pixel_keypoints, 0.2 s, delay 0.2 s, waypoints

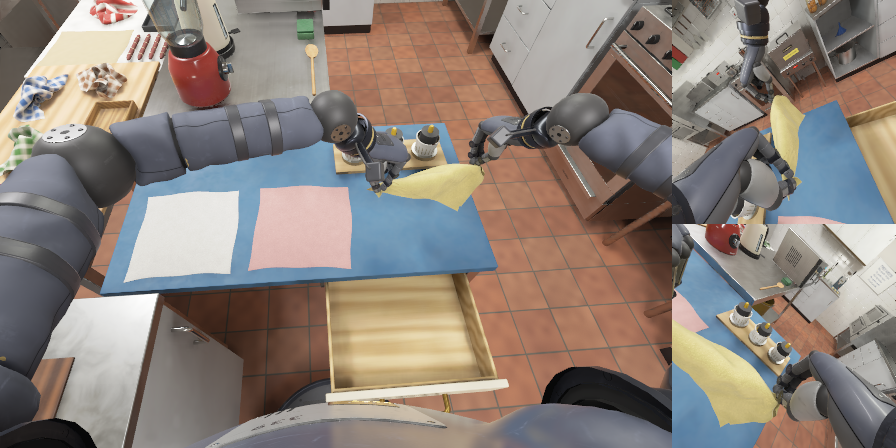R 307 -134 679, 0 52 86, -25 -83 50, 0, tips 17 50 121, 24 55 125, 7 49 123, -10 43 56, -22 42 51. L 98 -80 645, 1 53 85, -91 36 -21, 0, tips 15 -31 124, 18 -44 123, 6 -45 63, -10 -43 56, -22 -41 51. Base. Head -5 58. Camera 1572, 0 -53 -85

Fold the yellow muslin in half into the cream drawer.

R674319456649397463644386464t501515492i496487494m499494496r500500500l501500500 L557355455t503472489i505524485m500500500r500500500l500500500 B499500500 E502498
